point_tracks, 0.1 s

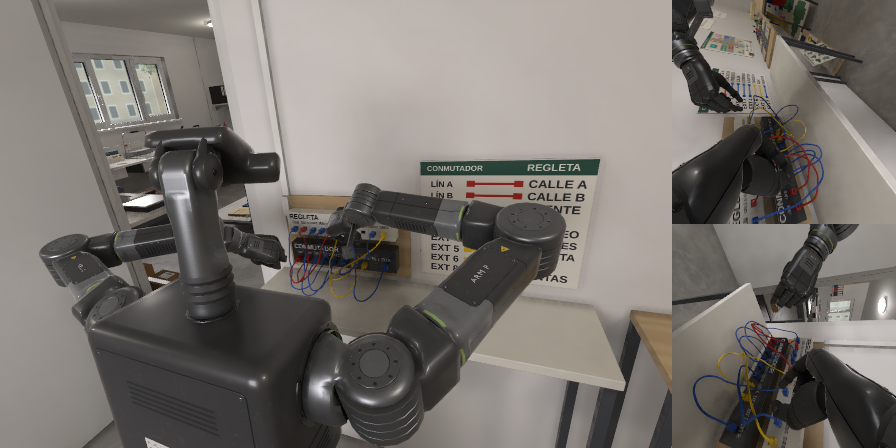R 41 45 917, 39 43 82, -87 -11 48, 9, tips 15 30 124, 16 64 125, 6 45 71, -10 40 65, -22 40 58. L -169 120 977, 22 45 86, -97 1 24, 0, tips 14 -41 124, 17 -50 125, 6 -43 72, -10 -40 64, -21 -39 58. Base. Camera 1456, -10 -93 -36
0: (332.7, 220.5, 0.819)
1: (355.3, 240.7, 0.910)
2: (345.6, 239.2, 0.924)
3: (0.015, 0.030, 0.124)
4: (0.016, 0.064, 0.125)
5: (0.006, 0.045, 0.071)
6: (-0.010, 0.040, 0.065)
7: (-0.022, 0.040, 0.058)
10: (258.4, 248.7, 0.873)
11: (272.5, 264.9, 0.979)
12: (279.0, 265.1, 0.974)
13: (0.014, -0.041, 0.124)
14: (0.017, -0.050, 0.125)
15: (0.006, -0.043, 0.072)
16: (-0.010, -0.040, 0.064)
17: (-0.021, -0.039, 0.058)
base: (0.000, 0.000, 0.000)

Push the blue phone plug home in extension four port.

0: (348.2, 229.3, 0.786)
1: (372.9, 251.4, 0.869)
2: (363.1, 249.3, 0.885)
3: (0.016, 0.030, 0.124)
5: (0.006, 0.045, 0.073)
6: (-0.010, 0.040, 0.066)
7: (-0.022, 0.040, 0.059)
10: (274.2, 254.7, 0.854)
11: (289.3, 270.3, 0.959)
12: (295.8, 270.7, 0.953)
13: (0.020, -0.074, 0.106)
14: (0.024, -0.017, 0.105)
15: (0.006, -0.043, 0.069)
16: (-0.010, -0.040, 0.061)
17: (-0.020, -0.039, 0.055)
